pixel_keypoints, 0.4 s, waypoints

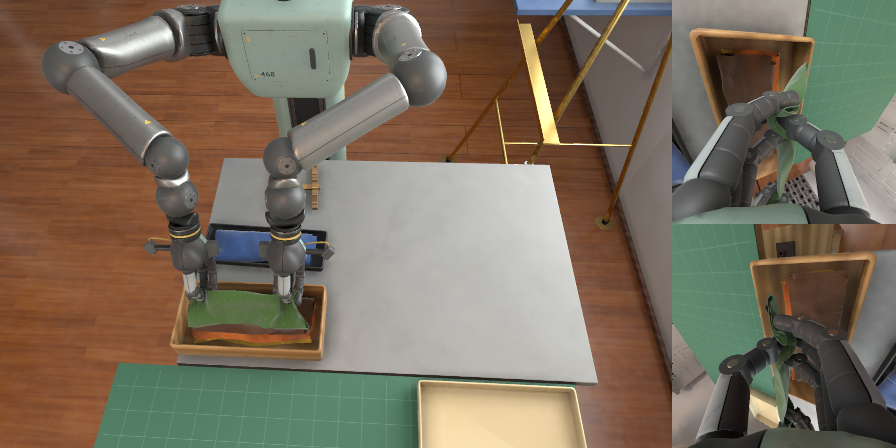R -286 148 1052, 5 86 51, 7 -51 86, 0, tips 0 -4 144, 23 -1 143, 0 11 149, -23 -2 143. L -102 153 1037, -3 86 50, -7 50 -86, 0, tips 0 1 144, 23 5 143, 0 -16 149, -23 6 143. Base. Camera 1870, -4 -54 -84

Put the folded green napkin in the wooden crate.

R356543516366616516369607515t500512493i500500500m500483493r500500500 L451548517451622516452613516t500487492i500500500m500518494r500501499 B500500500
